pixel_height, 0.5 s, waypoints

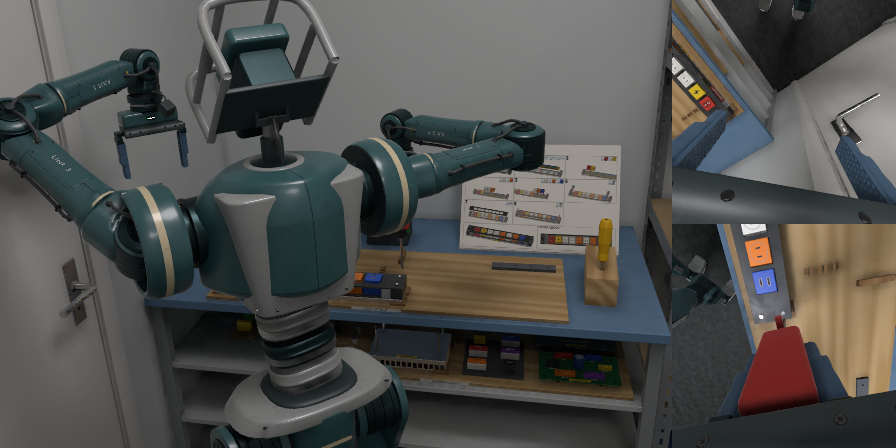R 116 607 1560, 1 100 0, 18 0 98, 42. L -397 418 1400, 0 100 0, -87 0 -49, 110. Base. Camera 836, -2 38 93, 100 6 0

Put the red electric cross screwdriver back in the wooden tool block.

R481200238501506500490 L155165417 B500500500
